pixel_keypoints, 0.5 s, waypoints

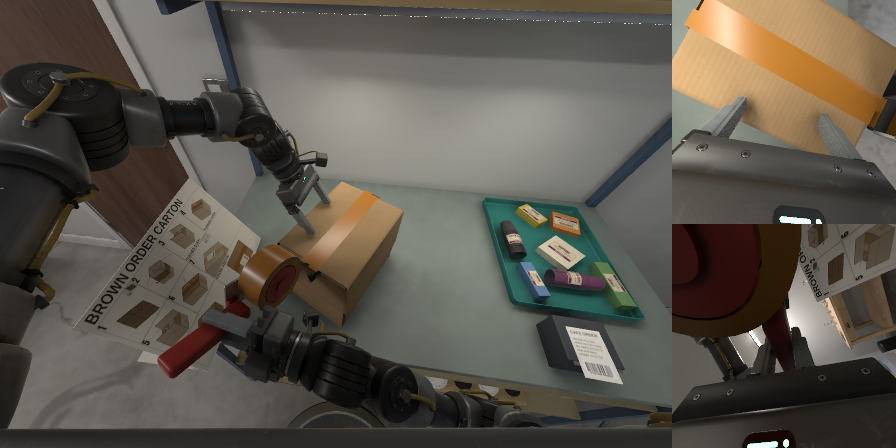R -188 154 399, -95 -29 13, -18 82 54, 22. L -46 -26 662, 45 69 57, -33 72 -61, 100. Base. Head 0 49. Camera 1584, 0 -65 -76

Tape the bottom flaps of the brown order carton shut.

R456681556388638569389649539 L457430506473509510490464502 E499497
